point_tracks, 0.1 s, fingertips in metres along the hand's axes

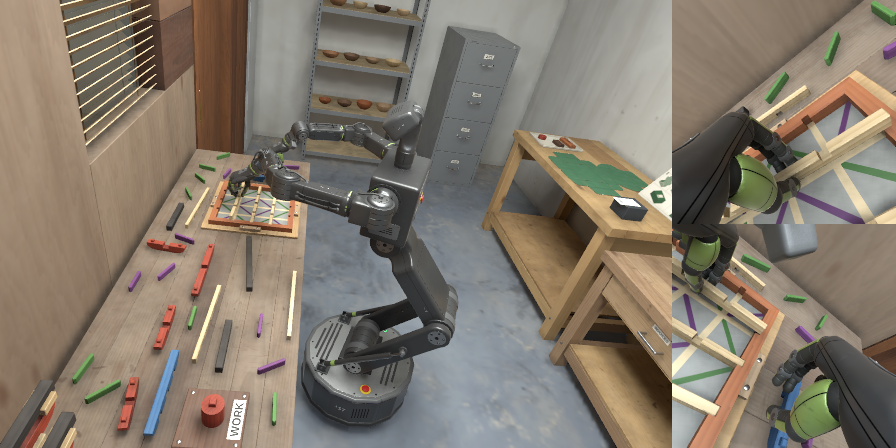R -283 -240 1922, -15 82 55, -99 -13 -6, 21, tips 15 29 124, 24 64 126, 7 65 125, -10 40 66, -21 39 60. L -402 -126 1793, -19 80 57, 98 16 10, 8, tips 15 -33 124, 24 -56 126, 6 -56 125, -10 -43 56, -22 -42 51. Base. Camera 984, 14 -83 -54
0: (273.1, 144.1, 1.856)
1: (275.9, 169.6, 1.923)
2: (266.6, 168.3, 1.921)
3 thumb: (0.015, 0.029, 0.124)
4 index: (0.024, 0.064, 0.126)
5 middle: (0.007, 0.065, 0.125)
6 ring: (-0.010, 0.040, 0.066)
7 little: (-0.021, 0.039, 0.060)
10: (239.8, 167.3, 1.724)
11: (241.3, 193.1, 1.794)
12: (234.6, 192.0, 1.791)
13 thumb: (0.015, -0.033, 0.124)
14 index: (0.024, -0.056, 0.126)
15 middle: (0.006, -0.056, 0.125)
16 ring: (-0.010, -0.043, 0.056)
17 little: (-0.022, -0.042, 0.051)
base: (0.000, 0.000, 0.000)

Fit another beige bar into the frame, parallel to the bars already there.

0: (273.0, 144.1, 1.856)
1: (275.8, 169.6, 1.923)
2: (266.6, 168.3, 1.921)
6 ring: (-0.010, 0.040, 0.065)
10: (240.1, 167.3, 1.725)
11: (240.5, 193.2, 1.793)
12: (235.6, 192.4, 1.791)
13 thumb: (0.017, -0.043, 0.122)
14 index: (0.023, -0.051, 0.125)
15 middle: (0.006, -0.053, 0.124)
